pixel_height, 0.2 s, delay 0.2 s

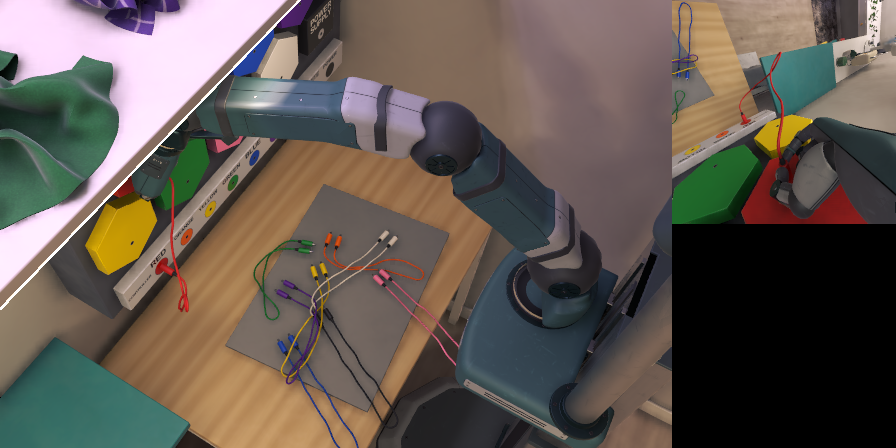R -289 915 715, -26 71 65, -45 51 -73, 1, tips 17 35 106, 19 57 108, 6 45 62. Base. Camera 1493, 1 83 55, 100 -1 0

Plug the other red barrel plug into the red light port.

R151168577500500501499t502520488i503481486m500500499 B500500500
